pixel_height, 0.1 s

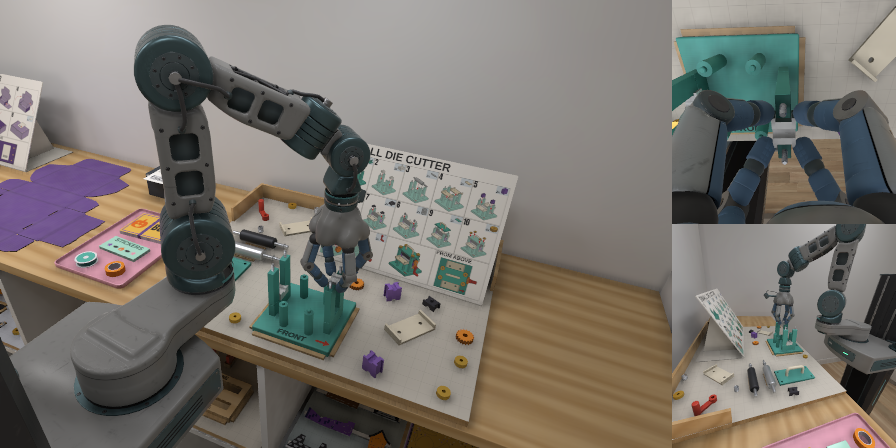R 26 560 717, -1 100 -1, 36 -1 -93, 33, tips 0 -26 157, 25 0 157, 0 26 157, -26 0 157. Base. Camera 711, 2 52 85, 100 -5 0

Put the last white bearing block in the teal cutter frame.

R335285128500500500485t500503499i496500499m499493498r506500498 B500500500
